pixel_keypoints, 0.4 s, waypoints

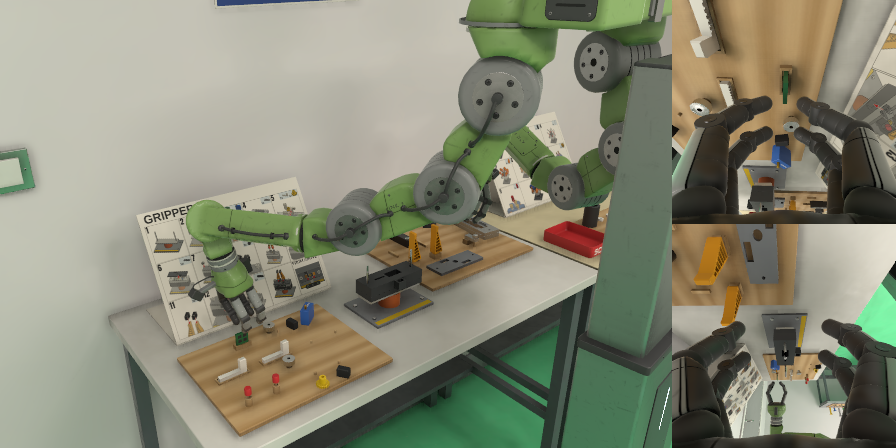R 308 -32 1506, -35 93 11, 60 31 -74, 76, tips 18 -46 146, 18 46 146, -18 46 146, -18 -46 146. L -190 203 1272, 22 83 52, -60 -30 74, 24, tips 18 20 147, 18 -20 146, -18 -20 146, -18 19 147. Base. Camera 762, -2 -92 -40

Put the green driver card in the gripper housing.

R638413500605471502635489498t500500500i500501500m500501500r500501500 L393582504407642501415653506t500495500i500504500m500504500r500495500 B500500500
